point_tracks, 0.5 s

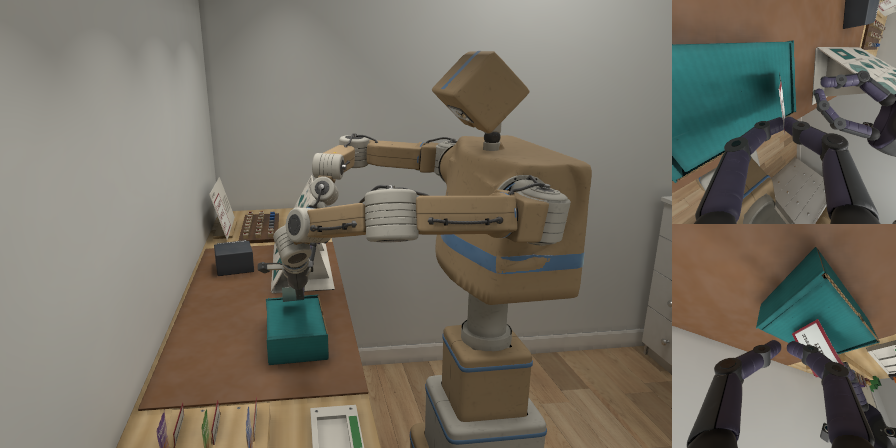R -114 130 1420, -36 92 -14, 74 19 -65, 6, tips 0 -11 146, 0 11 147. L -86 154 1326, 2 48 88, -7 -88 47, 0, tips 0 6 145, 0 -5 145. Base. Camera 693, -3 -95 -30
0: (308.3, 230.0, 1.437)
1: (288.4, 271.1, 1.429)
2: (295.1, 273.6, 1.412)
3: (0.000, -0.011, 0.146)
4: (0.000, 0.011, 0.147)
10: (295.9, 266.2, 1.220)
11: (299.6, 282.2, 1.330)
12: (299.9, 289.8, 1.321)
13: (0.000, 0.006, 0.145)
14: (0.000, -0.005, 0.145)
base: (0.000, 0.000, 0.000)

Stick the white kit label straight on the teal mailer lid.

0: (308.3, 230.0, 1.437)
1: (288.4, 271.1, 1.429)
2: (295.2, 273.6, 1.412)
3: (0.000, -0.012, 0.146)
10: (296.8, 277.1, 1.220)
11: (300.6, 292.3, 1.330)
12: (301.0, 300.0, 1.321)
13: (0.000, -0.018, 0.129)
14: (0.000, 0.031, 0.120)
